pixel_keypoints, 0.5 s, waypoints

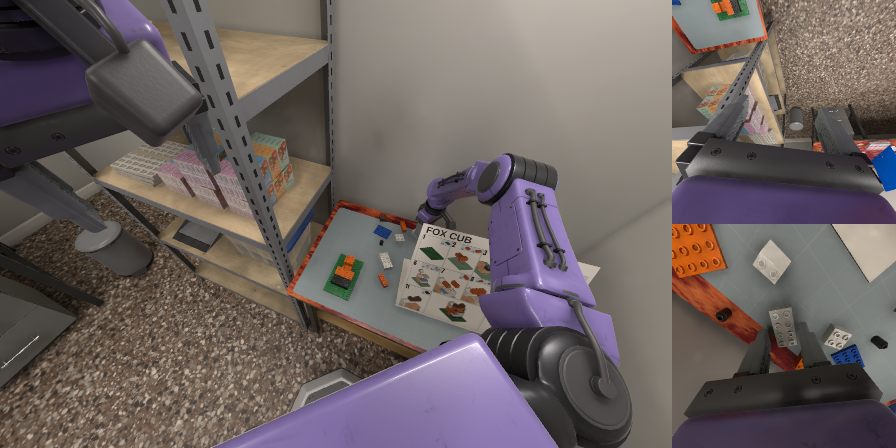R 345 25 890, 0 63 78, -84 43 -34, 41. L -168 -38 205, -22 45 87, -69 56 -46, 94. Base. Camera 756, 0 -63 -78

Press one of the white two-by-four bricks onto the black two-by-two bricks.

R592485529587509526578519526 L189195503 B500500500
